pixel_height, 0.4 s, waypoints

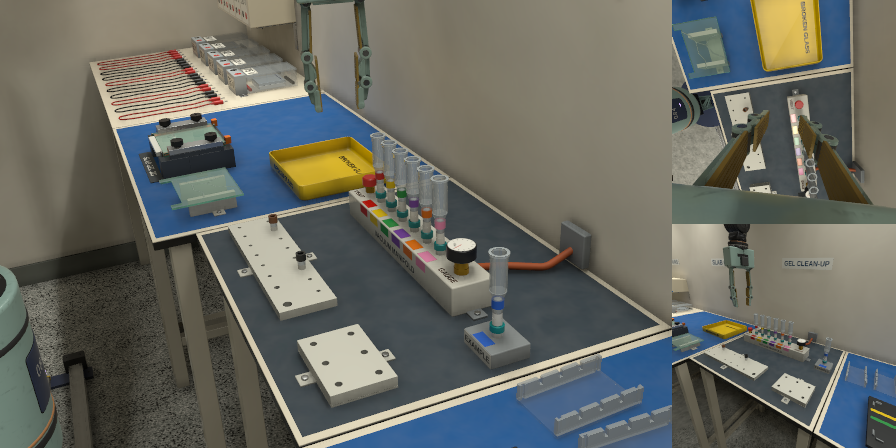R -20 356 1250, 0 100 0, 100 0 7, 60. Base. Camera 600, -3 44 90, 100 7 0

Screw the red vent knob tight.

done
